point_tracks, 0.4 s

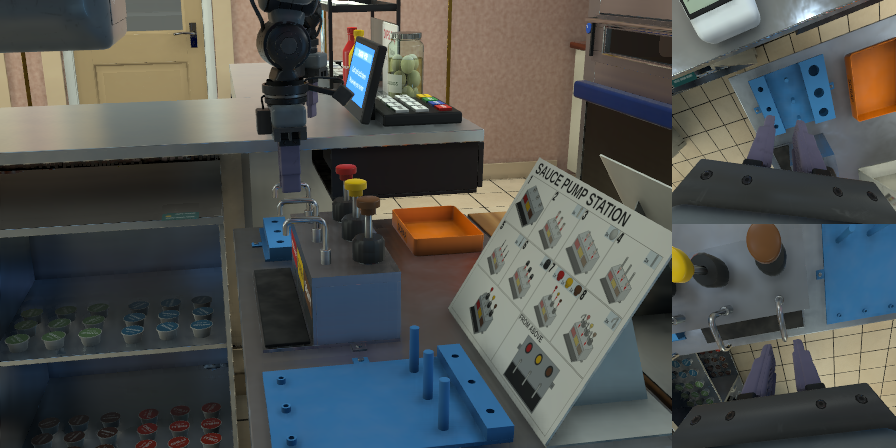R -71 -65 1214, 3 95 31, 15 30 -94, 26. L -69 -242 1688, 2 95 31, 93 10 -35, 26. Base. Camera 561, -2 -95 -31
0: (285.2, 102.9, 1.177)
1: (287.7, 177.0, 1.235)
2: (290.5, 184.3, 1.192)
10: (301.4, 53.1, 1.651)
11: (312.8, 110.5, 1.680)
12: (293.3, 109.5, 1.696)
base: (0.000, 0.000, 0.000)

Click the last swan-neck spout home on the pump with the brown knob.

0: (244.3, 87.5, 1.160)
1: (248.3, 163.3, 1.218)
2: (249.7, 170.2, 1.175)
10: (301.6, 53.0, 1.651)
11: (313.1, 110.4, 1.680)
12: (293.6, 109.4, 1.696)
